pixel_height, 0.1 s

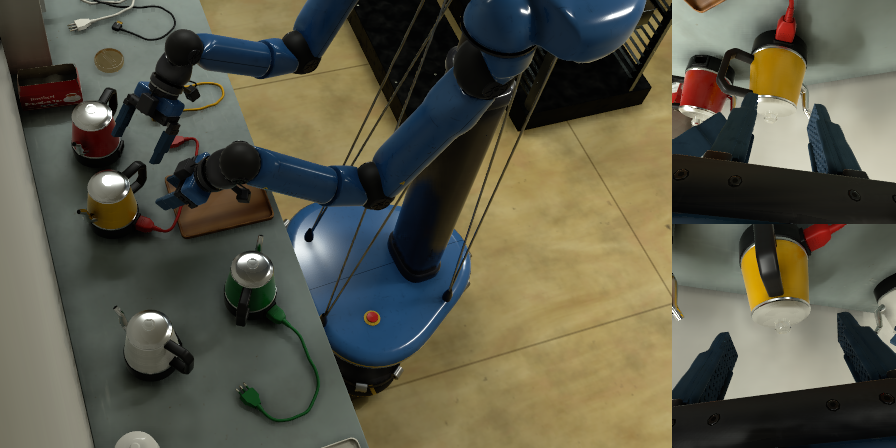R -227 1519 1142, -39 75 -53, 80 0 -60, 94. L -151 1522 1032, -61 77 18, -29 -1 -96, 48. Base. Camera 1708, 10 84 54, 99 -12 0

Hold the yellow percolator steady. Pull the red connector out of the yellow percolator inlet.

R137145190500500500500 L169193186500500500500 B498481491
